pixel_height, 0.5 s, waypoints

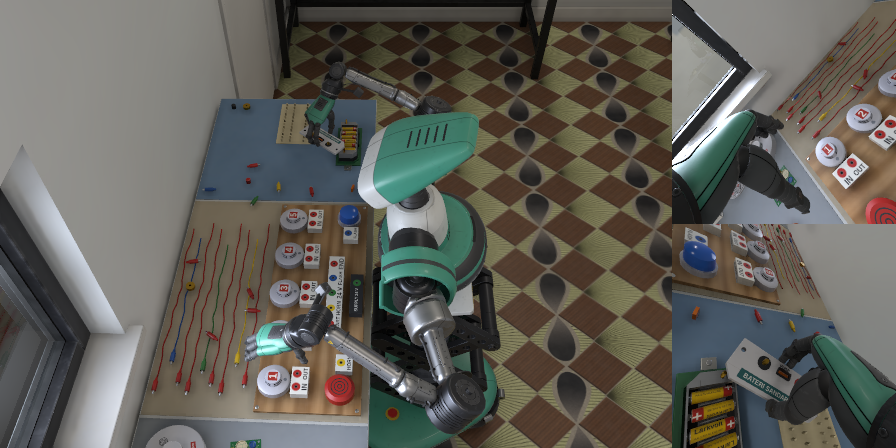R -95 1476 1613, 1 100 -1, -66 0 -75, 54, tips 16 13 124, 23 82 126, 6 82 125, -10 42 56, -22 41 51. L -175 1318 730, 0 100 0, 95 0 -31, 96, tips 15 12 123, 21 -106 124, 4 -106 125, -13 -107 122, -28 -104 102. Base. Camera 1563, -3 77 64, 100 4 0

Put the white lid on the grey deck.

R341129088500576499485t501514499i499492500m500494499r500500500l500500500 L278352245 B500500500
